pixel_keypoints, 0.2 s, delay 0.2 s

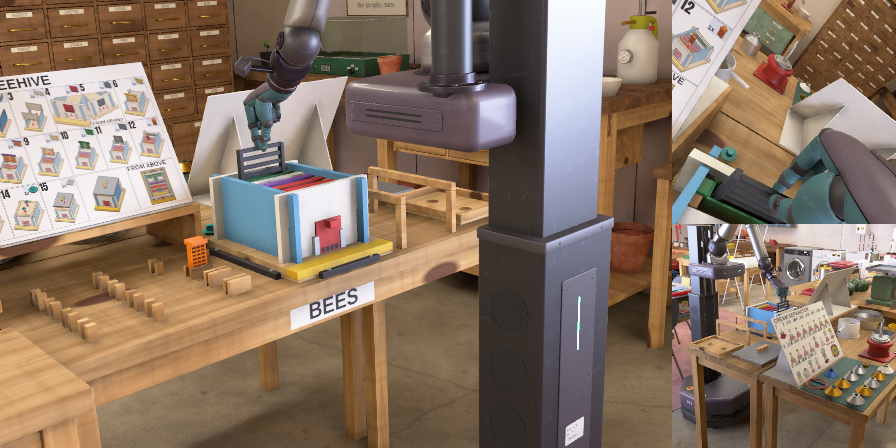R -150 -159 1647, -3 94 34, -58 -29 76, 0, tips 15 36 124, 16 52 126, 6 45 63, -10 43 56, -22 42 51. Base. Camera 501, -5 -96 -28

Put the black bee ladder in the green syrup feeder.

R426328507429418508424415507t502511496i502488495m500500500r500500500l500500500 B500500500
